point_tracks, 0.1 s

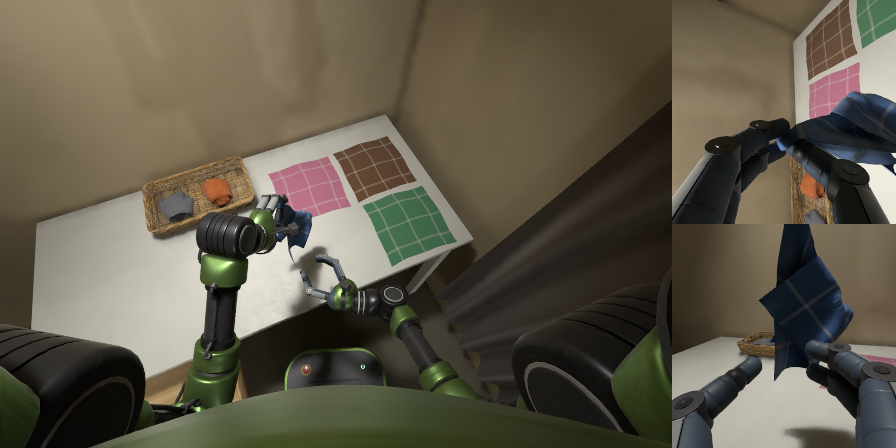R -66 120 826, -73 -62 29, 68 -65 34, 39, tips 0 -29 145, 12 28 147, -12 27 146. L -136 -50 720, 18 -57 80, 9 82 56, 0, tips 0 4 146, 12 -4 147, -12 -4 147. Base. Head -3 62. Camera 1814, 0 -47 -88
0: (343.4, 295.7, 0.791)
1: (303.8, 273.5, 0.816)
2: (318.9, 258.7, 0.836)
3: (0.000, -0.029, 0.145)
4: (0.012, 0.028, 0.147)
5: (-0.012, 0.027, 0.146)
10: (259.9, 231.8, 0.624)
11: (279.5, 205.9, 0.726)
12: (277.9, 198.8, 0.715)
13: (0.000, 0.004, 0.146)
14: (0.012, -0.004, 0.147)
15: (-0.012, -0.004, 0.147)
base: (0.000, 0.000, 0.000)
head: (-0.052, 1.082)

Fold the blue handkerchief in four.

0: (334.6, 300.3, 0.801)
1: (298.2, 274.9, 0.832)
2: (314.3, 261.8, 0.850)
13: (0.000, -0.013, 0.136)
14: (0.012, 0.010, 0.141)
15: (-0.012, 0.010, 0.141)
